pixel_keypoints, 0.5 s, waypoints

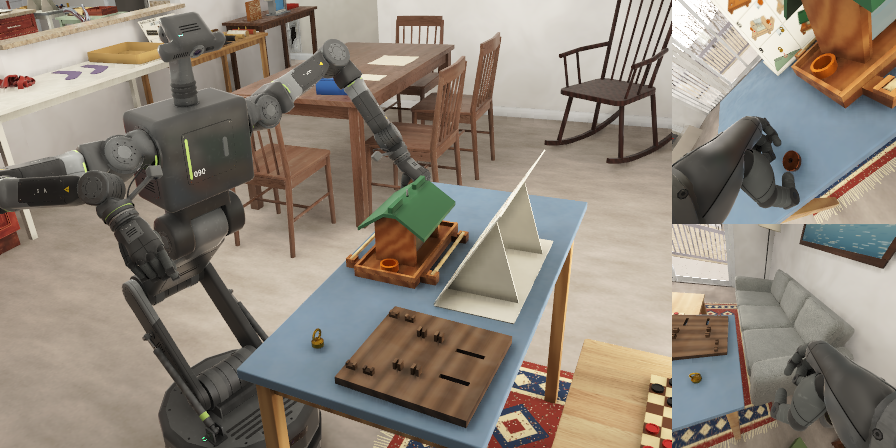R -312 101 1228, 47 75 48, 39 31 -87, 11, tips 18 29 107, 18 65 108, 7 44 74, -10 40 66, -21 39 60. L 256 -73 2005, 7 89 44, -81 -20 55, 27, tips 16 -18 106, 16 -76 108, 6 -43 74, -10 -40 66, -21 -39 60. Base. Camera 860, -8 -89 -44

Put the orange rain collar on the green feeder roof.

R303508500339570502342581498t500500500i500500501m500500500r500500500l500500500 L578424505570473506586478504t500500500i500500500m500500499r500499500l500499500 B500500500
